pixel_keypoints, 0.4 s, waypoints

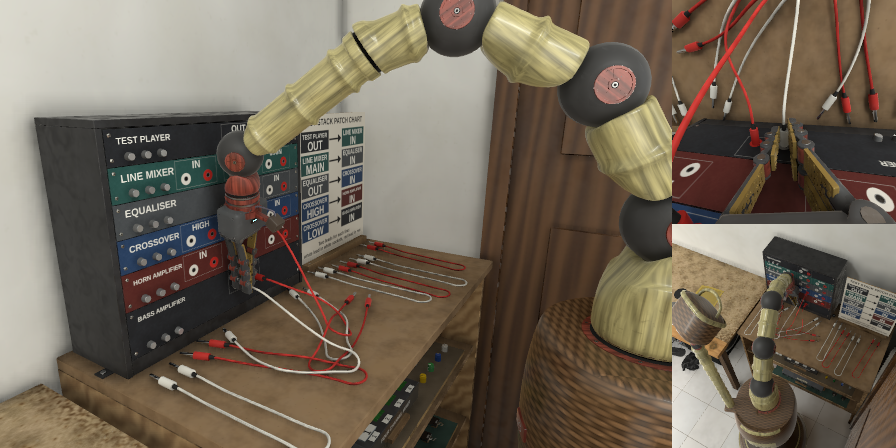R -187 116 948, -6 87 50, -51 40 -76, 13. Base. Camera 461, 0 -96 -27

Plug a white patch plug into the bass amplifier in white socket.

R404504504408574500401581510
